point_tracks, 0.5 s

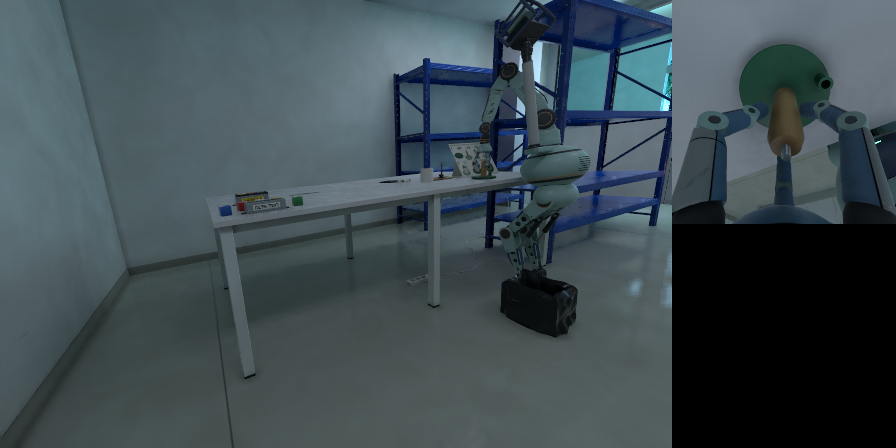R 1043 -413 1976, 8 97 21, 83 6 -56, 42, tips 0 -29 146, 25 14 146, -25 14 147. Base. Camera 947, -7 -97 -22
0: (483.4, 147.0, 1.950)
1: (477.9, 164.8, 1.993)
2: (487.8, 164.2, 1.958)
3: (0.000, -0.029, 0.146)
4: (0.025, 0.014, 0.146)
5: (-0.025, 0.014, 0.147)
base: (0.000, 0.000, 0.000)

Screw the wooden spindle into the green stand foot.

0: (483.6, 146.9, 1.949)
1: (479.0, 164.7, 1.990)
2: (487.0, 164.3, 1.960)
3: (0.000, -0.023, 0.147)
4: (0.021, 0.012, 0.146)
5: (-0.020, 0.011, 0.147)
